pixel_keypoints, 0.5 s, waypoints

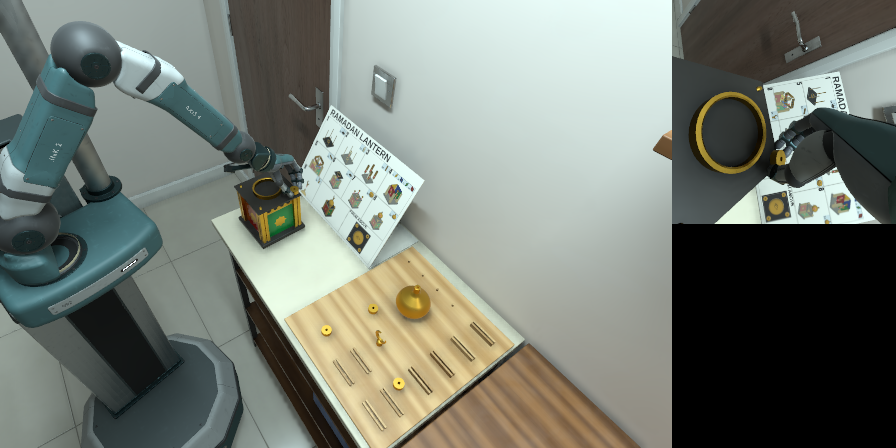R -120 -100 1152, 35 75 56, 42 -66 62, 23, tips 15 28 125, 24 67 126, 6 64 126. Base. Camera 943, 3 -68 -73

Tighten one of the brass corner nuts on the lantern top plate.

R439393500455451506458443495t503530488i498483495m499485493 B500500501
